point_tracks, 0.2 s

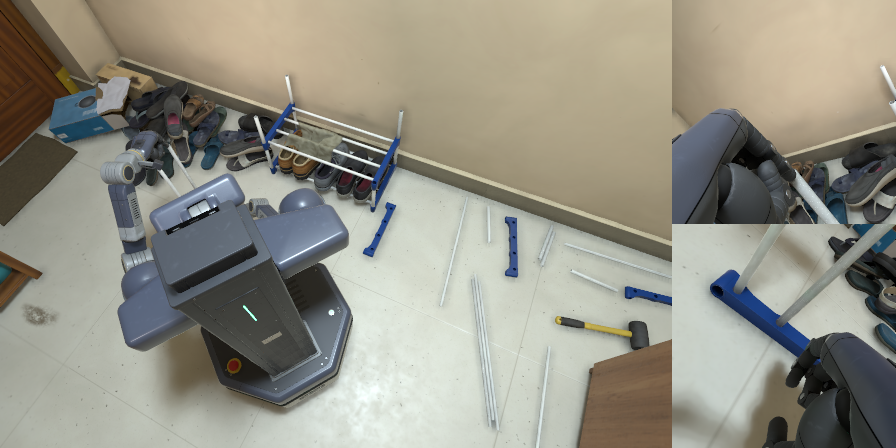R -420 0 1775, 1 47 89, -93 -33 18, 18, tips 17 24 107, 17 70 108, 6 43 74, -10 41 66, -21 39 59. L -578 -258 1325, 16 1 99, -1 100 -1, 0, tips 21 -44 80, 16 -55 127, 6 -43 74, -10 -41 66, -22 -38 60. Base. Camera 1586, -5 -48 -88
0: (236.3, 209.9, 1.669)
1: (246.1, 224.4, 1.772)
2: (238.8, 221.7, 1.779)
3: (0.017, 0.024, 0.107)
4: (0.017, 0.070, 0.108)
5: (0.006, 0.043, 0.074)
6: (-0.010, 0.041, 0.066)
7: (-0.021, 0.039, 0.059)
10: (141.6, 139.1, 1.206)
11: (164.4, 149.8, 1.325)
12: (164.5, 143.9, 1.325)
13: (0.021, -0.044, 0.080)
14: (0.016, -0.055, 0.127)
15: (0.006, -0.043, 0.074)
16: (-0.010, -0.041, 0.066)
17: (-0.022, -0.038, 0.060)
base: (0.000, 0.000, 0.000)

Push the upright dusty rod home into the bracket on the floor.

0: (236.3, 210.0, 1.670)
1: (246.2, 224.5, 1.773)
2: (238.9, 221.8, 1.780)
5: (0.006, 0.044, 0.073)
10: (145.9, 143.3, 1.230)
11: (167.9, 154.7, 1.348)
12: (168.1, 148.9, 1.348)
14: (0.017, -0.047, 0.124)
15: (0.006, -0.043, 0.075)
17: (-0.021, -0.039, 0.060)
